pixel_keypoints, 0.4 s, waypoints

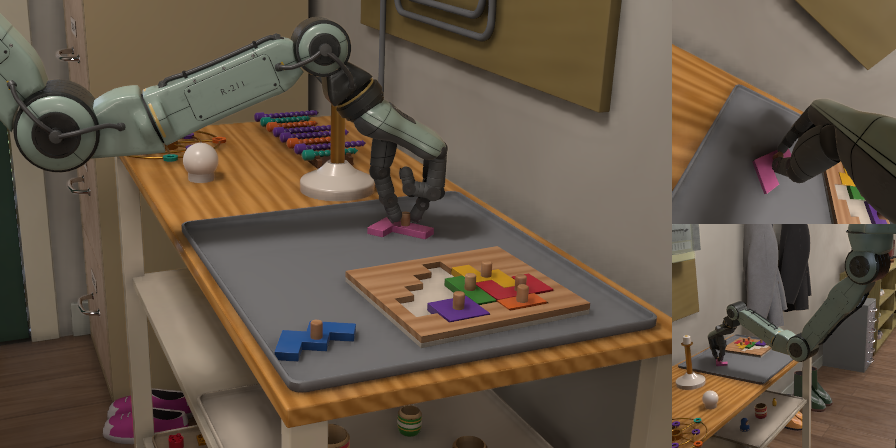R 98 -19 1348, -1 94 34, 100 -2 8, 2, tips 20 40 149, 22 69 150, 8 52 88, -13 48 78. Camera 478, 1 -94 -34

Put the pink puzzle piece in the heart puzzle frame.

R573346498564472499576471498t500501500i500498500m500500500r500500499
